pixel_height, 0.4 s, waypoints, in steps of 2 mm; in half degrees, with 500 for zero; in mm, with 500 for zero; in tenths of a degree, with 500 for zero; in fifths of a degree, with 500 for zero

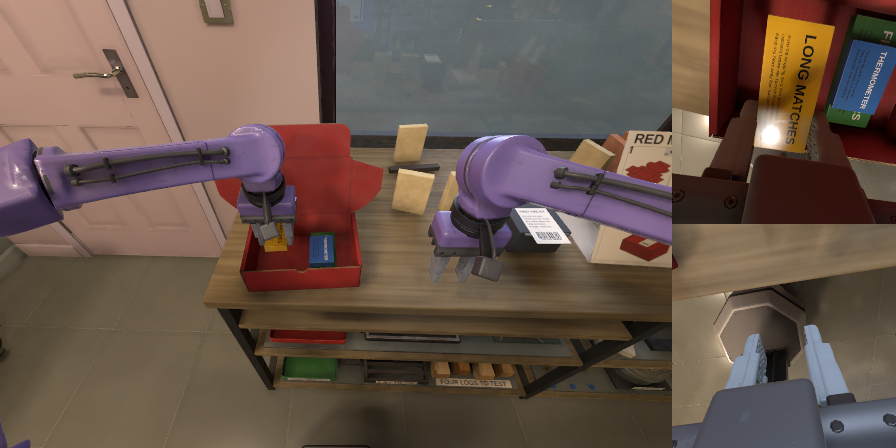R 191 404 277, 0 100 0, 100 0 0, 36. L -122 432 382, -3 99 10, 100 2 5, 44. Base. Head 0 46. Camera 1337, 0 72 69, 100 0 0

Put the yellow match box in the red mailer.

R447271466 L285259405503500500498 B500500500 E500500
